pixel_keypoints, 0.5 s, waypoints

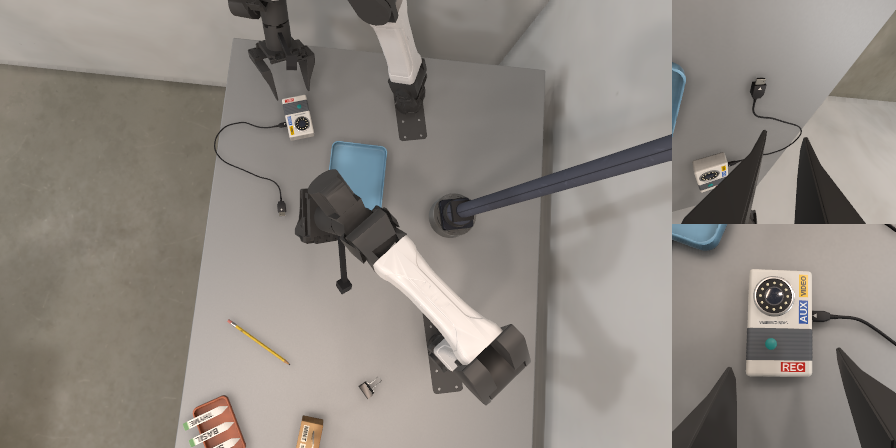R -102 -309 971, 5 64 76, -90 36 -24, 75. L -64 15 846, -55 -15 82, -84 12 -54, 26. Camera 1845, 2 -13 -99

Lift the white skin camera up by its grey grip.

R447226511476296500436310514 L499496504457478499476481502
